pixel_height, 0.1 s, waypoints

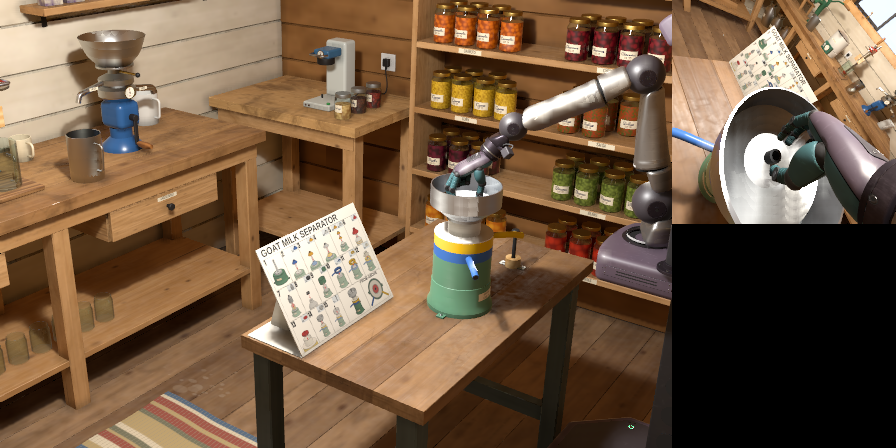R 357 854 2187, -1 100 3, -100 -1 3, 40, tips 15 19 124, 24 74 125, 6 74 125, -10 41 61, -21 39 55. Base. Camera 1178, 0 39 92, 100 0 0

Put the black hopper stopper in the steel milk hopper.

R466176388500500500501t500501500i500500500m500500500r500500503l500500502 B500500500
